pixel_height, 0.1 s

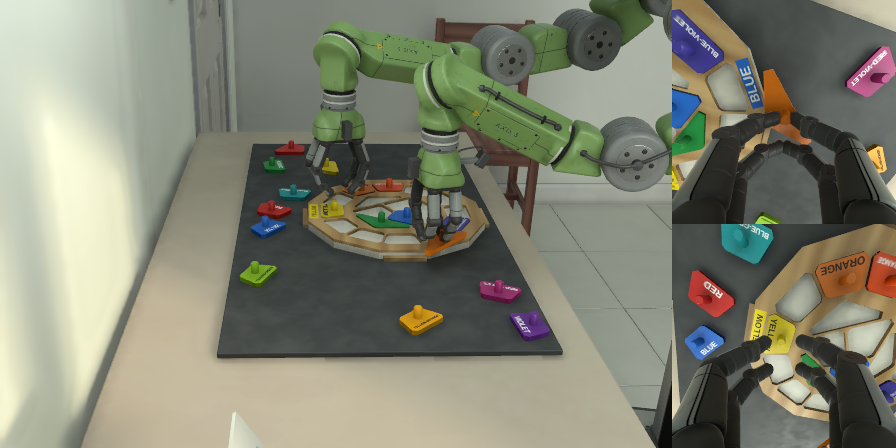R 12 550 1379, 0 100 0, 95 0 32, 26, tips 18 -21 146, 18 21 147, -18 21 147, -18 -21 147. L 170 561 1199, 0 100 0, 29 0 -96, 6, tips 18 12 145, 18 -10 145, -18 -5 143, -18 4 142. Base. Camera 632, 1 42 91, 100 -2 0

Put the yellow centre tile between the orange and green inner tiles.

R337179082500488500499t500500500i500499499m500500500r500500500 L409216086500502500494t500476487i500535477m500528482r500472481 B500500500
